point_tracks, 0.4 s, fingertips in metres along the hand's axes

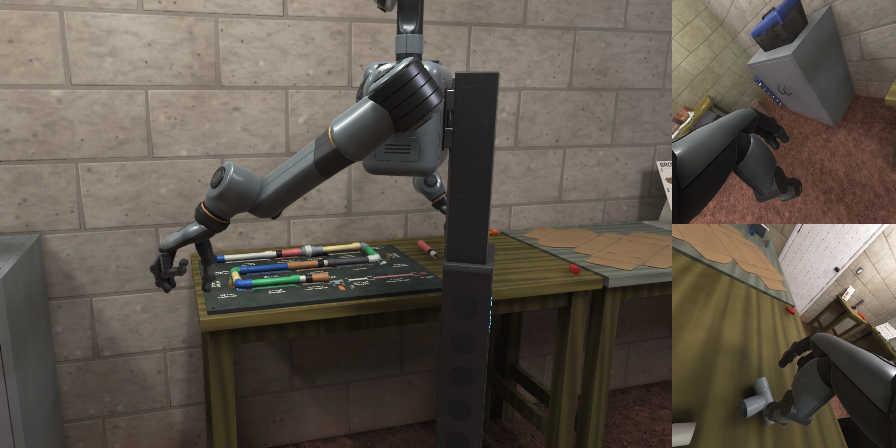R 391 61 1784, 1 98 22, 96 5 -28, 35, tips 17 11 123, 27 82 125, 6 44 75, -13 40 66. L -282 114 1083, 0 98 22, 99 4 -14, 56, tips 16 -11 123, 27 -83 124, 6 -83 124, -13 -40 67. Base. Camera 543, 0 -97 -23
0: (461.1, 204.7, 1.758)
1: (450.7, 241.7, 1.792)
2: (468.7, 242.8, 1.777)
3 thumb: (0.017, 0.011, 0.123)
4 index: (0.027, 0.082, 0.125)
5 middle: (0.006, 0.044, 0.075)
6 ring: (-0.013, 0.040, 0.066)
10: (183.4, 221.4, 1.057)
11: (205.8, 284.0, 1.078)
12: (167.8, 281.9, 1.088)
13 thumb: (0.016, -0.011, 0.123)
14 index: (0.027, -0.083, 0.124)
15 middle: (0.006, -0.083, 0.124)
16 ring: (-0.013, -0.040, 0.067)
base: (0.000, 0.000, 0.000)

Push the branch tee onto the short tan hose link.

0: (459.1, 204.9, 1.756)
1: (448.7, 242.6, 1.782)
2: (466.5, 242.4, 1.783)
10: (183.3, 221.4, 1.057)
11: (205.8, 284.0, 1.077)
12: (167.7, 281.9, 1.088)
15 middle: (0.006, -0.084, 0.124)
